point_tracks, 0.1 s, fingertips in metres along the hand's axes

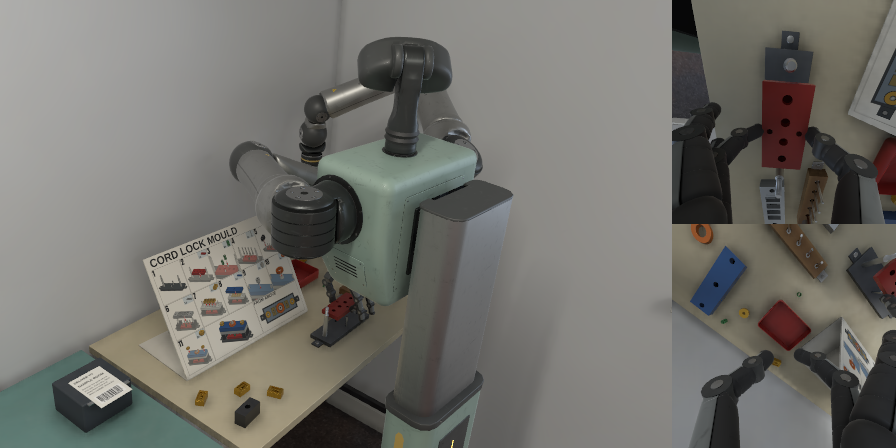R -80 -39 1859, -7 90 43, 21 44 -87, 23, tips 0 -21 144, 23 103 129, 0 19 147, -23 103 129. L 18 209 1715, -7 90 43, -81 -31 50, 46, tips 0 33 145, 23 -77 145, 0 -31 146, -23 -78 145. Base. Camera 1018, 8 -90 -44
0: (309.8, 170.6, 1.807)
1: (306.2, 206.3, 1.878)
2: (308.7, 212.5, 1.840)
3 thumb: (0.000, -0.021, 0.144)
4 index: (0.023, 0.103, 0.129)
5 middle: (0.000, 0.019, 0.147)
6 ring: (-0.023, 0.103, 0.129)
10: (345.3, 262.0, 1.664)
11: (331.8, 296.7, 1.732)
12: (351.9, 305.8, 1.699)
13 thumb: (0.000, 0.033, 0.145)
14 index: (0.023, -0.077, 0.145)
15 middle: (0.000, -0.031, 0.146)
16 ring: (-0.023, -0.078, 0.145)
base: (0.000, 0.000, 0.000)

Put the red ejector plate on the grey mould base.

0: (309.7, 170.7, 1.807)
1: (306.1, 206.4, 1.878)
2: (308.7, 212.7, 1.840)
3 thumb: (0.000, -0.021, 0.145)
4 index: (0.023, 0.103, 0.128)
5 middle: (0.000, 0.020, 0.147)
6 ring: (-0.023, 0.103, 0.128)
10: (345.0, 265.4, 1.667)
11: (333.7, 300.9, 1.732)
12: (349.3, 308.0, 1.706)
13 thumb: (0.000, 0.016, 0.141)
15 middle: (0.000, -0.004, 0.137)
